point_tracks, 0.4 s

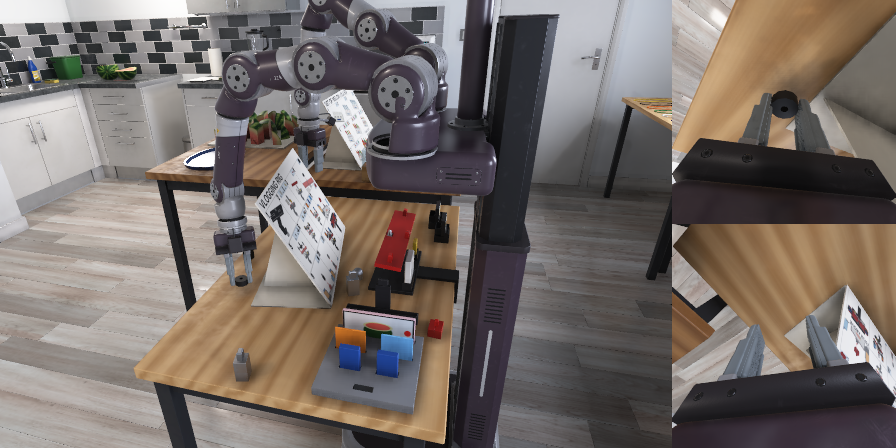R -79 -186 1379, 3 90 43, 77 25 -58, 52. L -234 133 1059, 9 97 24, 97 -14 20, 30. Base. Camera 607, -3 -90 -43
0: (308.3, 127.9, 1.328)
1: (302.2, 163.4, 1.400)
2: (318.9, 167.2, 1.358)
10: (232.9, 230.2, 1.031)
11: (250.3, 275.4, 1.064)
12: (229.6, 278.7, 1.054)
base: (0.000, 0.000, 0.000)

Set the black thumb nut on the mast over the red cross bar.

0: (308.4, 127.9, 1.328)
1: (302.3, 163.4, 1.400)
2: (318.9, 167.2, 1.358)
10: (227.7, 185.3, 0.985)
11: (244.2, 234.3, 1.017)
12: (226.7, 236.8, 1.009)
